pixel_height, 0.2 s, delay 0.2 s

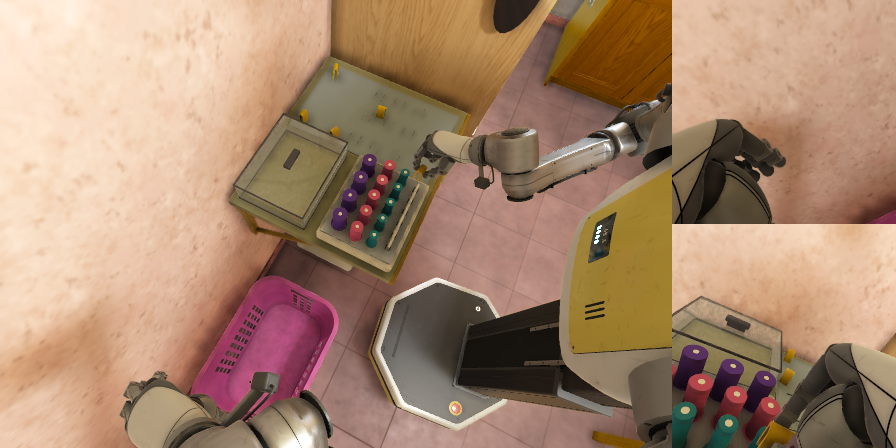R 238 781 462, -24 97 -1, -74 -18 64, 5, tips 16 34 135, 17 63 136, 7 49 68, -12 47 60. L -179 570 -39, 0 100 0, 94 0 -35, 104, tips 9 10 133, 25 -112 135, 6 -113 135, -11 -113 131. Base. Camera 950, 3 93 37, 100 -3 0

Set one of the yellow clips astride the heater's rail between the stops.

R419180143499473500495t501515496i502487496m500500500r500500500 L194399380 B500500500
